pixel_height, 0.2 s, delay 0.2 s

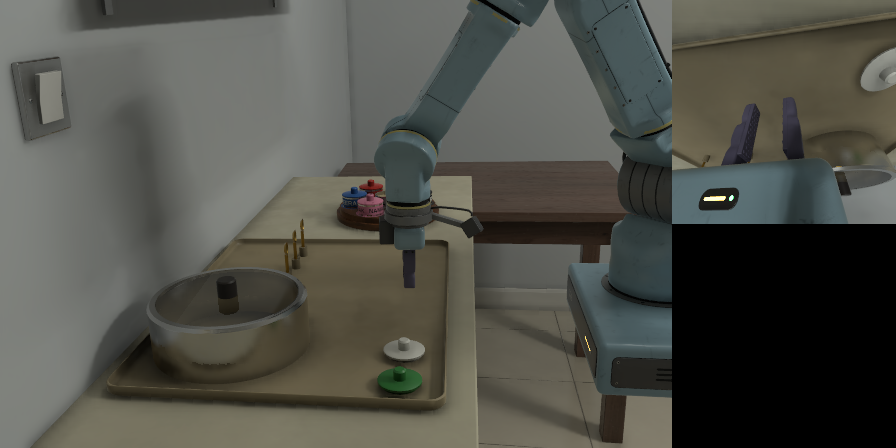R 90 393 954, -1 100 -1, -6 -1 -100, 29. Base. Camera 457, -2 30 95, 100 5 0

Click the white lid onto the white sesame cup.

R405311055500500499500 B500500500
